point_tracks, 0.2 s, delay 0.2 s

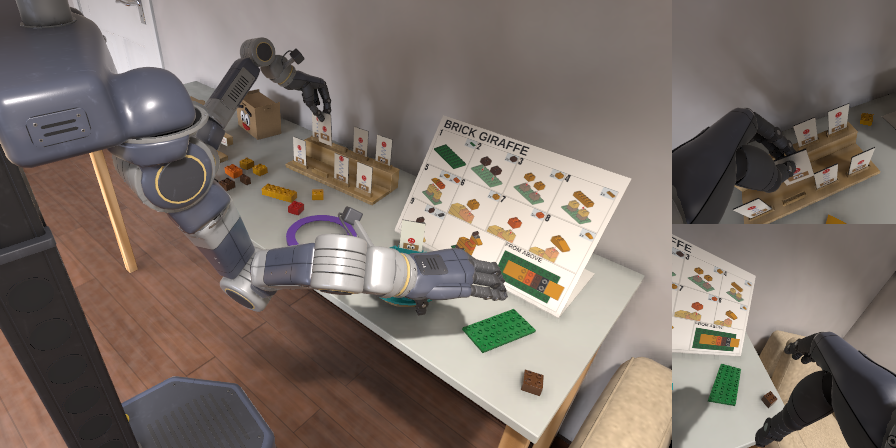R 184 107 736, 40 56 72, 89 -43 -16, 96, tips 15 -12 123, 21 106 124, 4 106 125, -13 107 122, -28 104 102. L -34 -289 1281, 34 86 37, -66 50 -56, 0, tips 15 -40 123, 24 -52 125, 6 -52 124, -10 -41 57, -21 -40 52. Camera 710, 1 -82 -58
0: (435.4, 252.3, 0.649)
1: (420.4, 307.6, 0.745)
2: (490.5, 277.0, 0.726)
3: (0.015, -0.012, 0.123)
4: (0.021, 0.106, 0.124)
5: (0.004, 0.106, 0.125)
6: (-0.013, 0.107, 0.122)
7: (-0.028, 0.104, 0.102)
10: (306.1, 70.8, 1.236)
11: (319.8, 116.2, 1.275)
12: (324.9, 113.5, 1.287)
13: (0.015, -0.040, 0.123)
14: (0.024, -0.052, 0.125)
15: (0.006, -0.052, 0.124)
16: (-0.010, -0.041, 0.057)
17: (-0.021, -0.040, 0.052)

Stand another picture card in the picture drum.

10: (322.9, 61.8, 1.154)
11: (336.5, 111.0, 1.189)
12: (342.1, 108.2, 1.200)
13: (0.017, -0.054, 0.118)
14: (0.021, -0.044, 0.122)
15: (0.006, -0.047, 0.121)
16: (-0.010, -0.043, 0.056)
17: (-0.021, -0.041, 0.051)
